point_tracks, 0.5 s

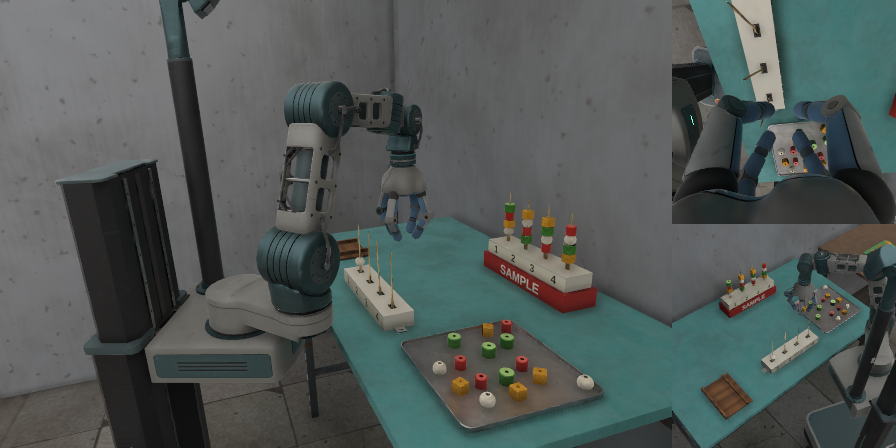R 165 15 1102, 6 95 30, 81 13 -58, 42, tips 0 -30 158, 30 0 158, 0 30 157, -31 0 158. Base. Camera 574, -6 -95 -29
0: (402.3, 180.6, 1.066)
1: (392.0, 227.5, 1.119)
2: (414.7, 230.9, 1.084)
3: (0.000, -0.030, 0.158)
4: (0.030, 0.000, 0.158)
5: (0.000, 0.030, 0.157)
6: (-0.031, 0.000, 0.158)
base: (0.000, 0.000, 0.000)

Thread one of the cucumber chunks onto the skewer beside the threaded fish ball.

0: (432.6, 214.4, 0.988)
1: (420.2, 263.0, 1.041)
2: (445.4, 268.2, 1.004)
